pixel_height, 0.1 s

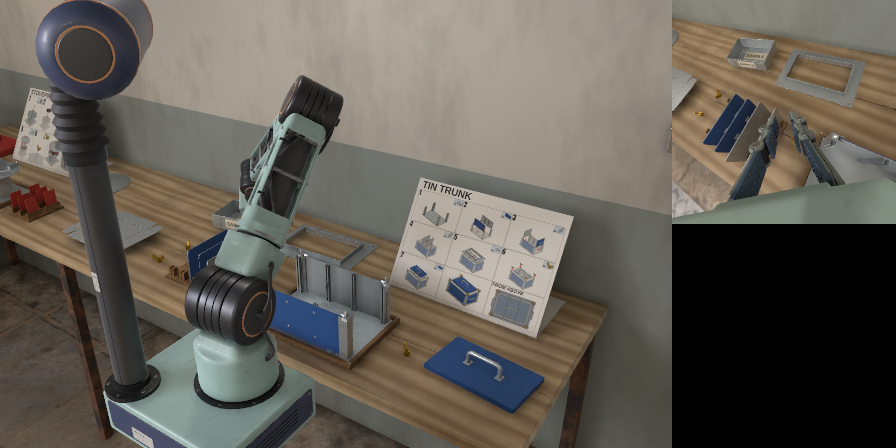R -201 773 1523, -3 75 66, 100 0 5, 22. Base. Camera 972, -1 45 89, 100 3 0

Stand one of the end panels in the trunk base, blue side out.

R249223193501525500503 B500500500
